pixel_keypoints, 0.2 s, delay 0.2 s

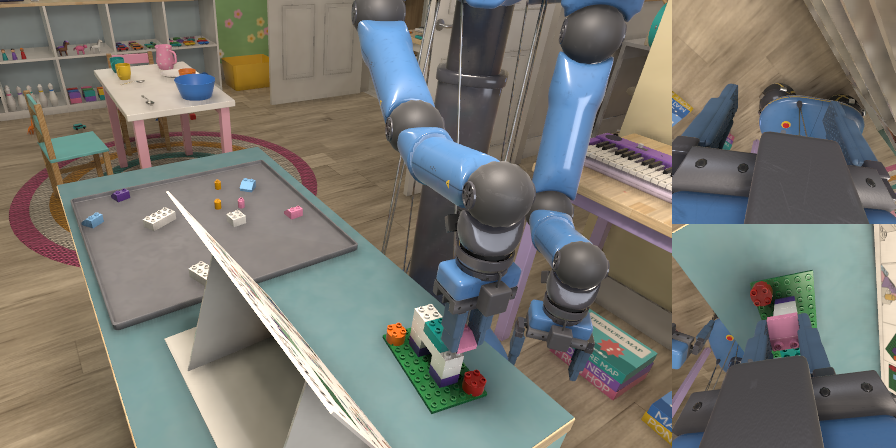R 176 155 674, -4 85 53, -93 16 -33, 30. L 375 253 885, -4 85 53, -96 -19 23, 94. Base. Camera 1394, 4 -85 -53

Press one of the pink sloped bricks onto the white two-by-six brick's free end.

R640569507629668499618673514 L722632501 B500500500
